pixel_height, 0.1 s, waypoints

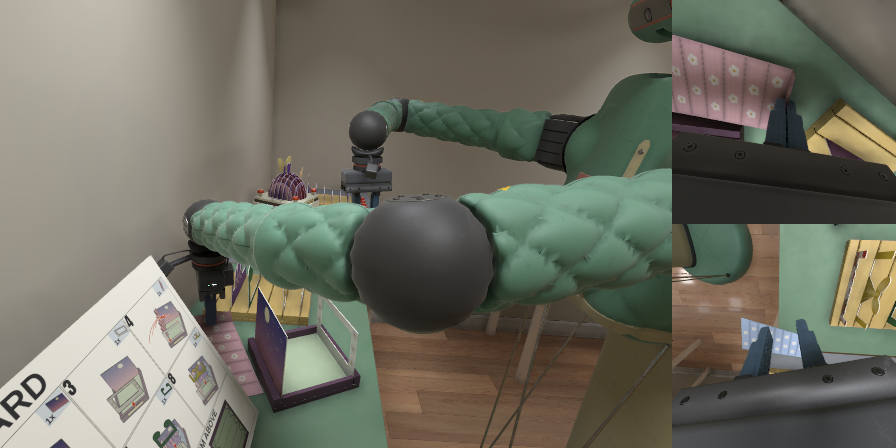R 94 289 863, 7 100 -3, -96 6 -26, 30. L -219 464 676, 0 100 0, -38 0 92, 0. Camera 519, 3 33 94, 100 -8 0

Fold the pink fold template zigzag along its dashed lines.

R358215242495536486500 L210282136500500500501
